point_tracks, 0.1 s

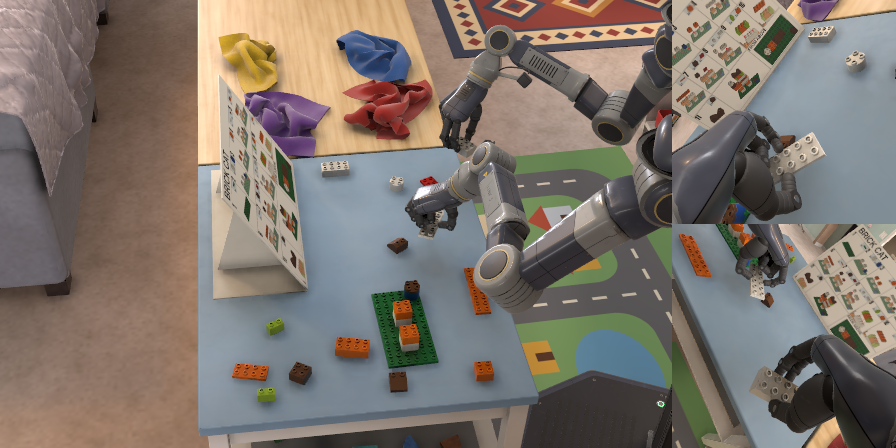R 280 -184 2108, 1 75 66, -77 42 -47, 25, tips 14 26 124, 24 66 125, 7 67 125, -10 43 56, -22 42 51. L 197 6 1967, 1 74 67, 95 21 -25, 16, tips 17 -25 107, 18 -67 108, 7 -45 62, -10 -43 56, -22 -42 51. Base. Camera 2138, -1 -75 -66
0: (464.3, 95.7, 2.029)
1: (467.0, 136.9, 2.119)
2: (452.6, 144.6, 2.098)
3: (0.014, 0.026, 0.124)
4: (0.024, 0.066, 0.125)
5: (0.007, 0.067, 0.125)
6: (-0.010, 0.043, 0.056)
7: (-0.022, 0.042, 0.051)
10: (433.1, 181.4, 1.887)
11: (437.8, 227.7, 1.962)
12: (421.0, 224.0, 1.971)
13: (0.017, -0.025, 0.107)
14: (0.018, -0.067, 0.108)
15: (0.007, -0.045, 0.062)
16: (-0.010, -0.043, 0.056)
17: (-0.022, -0.042, 0.051)
base: (0.000, 0.000, 0.000)

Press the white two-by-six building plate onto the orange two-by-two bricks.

0: (464.2, 95.8, 2.029)
1: (464.8, 138.1, 2.116)
2: (455.0, 143.4, 2.101)
3: (0.019, 0.061, 0.109)
4: (0.021, 0.048, 0.119)
5: (0.005, 0.050, 0.118)
7: (-0.021, 0.041, 0.051)
10: (428.2, 196.1, 1.849)
11: (430.0, 241.8, 1.926)
12: (419.8, 240.3, 1.930)
13: (0.017, -0.033, 0.103)
14: (0.019, -0.056, 0.103)
15: (0.007, -0.044, 0.063)
17: (-0.021, -0.041, 0.052)
